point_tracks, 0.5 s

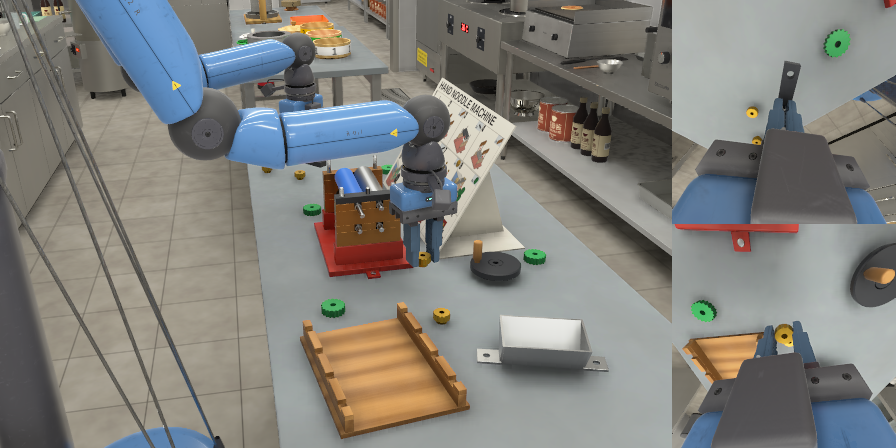R 140 50 1092, 4 91 42, 93 -18 30, 26. L -73 -165 1529, 4 91 42, -66 34 -67, 6. Base. Camera 600, -4 -91 -42
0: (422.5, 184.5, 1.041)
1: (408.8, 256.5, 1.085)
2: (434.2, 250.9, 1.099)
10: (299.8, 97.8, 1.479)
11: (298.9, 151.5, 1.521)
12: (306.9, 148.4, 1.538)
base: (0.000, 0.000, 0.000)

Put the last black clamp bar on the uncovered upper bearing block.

0: (423.7, 185.3, 1.041)
1: (416.9, 255.6, 1.088)
2: (428.1, 253.2, 1.095)
10: (327.4, 81.5, 1.356)
11: (328.9, 140.3, 1.398)
12: (330.8, 137.4, 1.416)
